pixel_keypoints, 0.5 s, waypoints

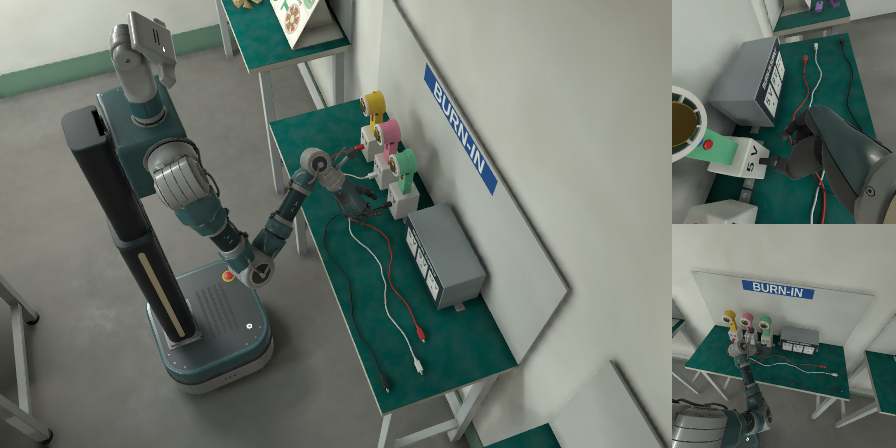R 110 -55 1809, 67 9 74, 23 92 -31, 16, tips 15 25 124, 15 69 125, 6 43 75, -10 40 67, -22 39 59. Base. Camera 2396, 0 -54 -84

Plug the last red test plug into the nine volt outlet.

R526477458534484474540494475t500500500i500500500m500500499r500500500l500500500 B500500500
